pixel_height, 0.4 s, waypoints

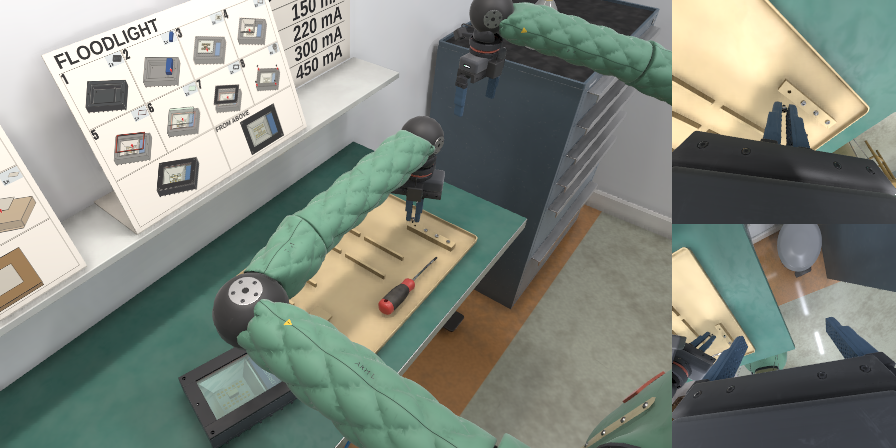R 315 628 1099, 0 100 0, 75 0 67, 110. L 162 801 895, 0 100 0, 97 0 -24, 8. Camera 863, -1 68 74, 100 2 0

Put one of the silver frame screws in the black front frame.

R474101235500500500500 L395229093500436500499
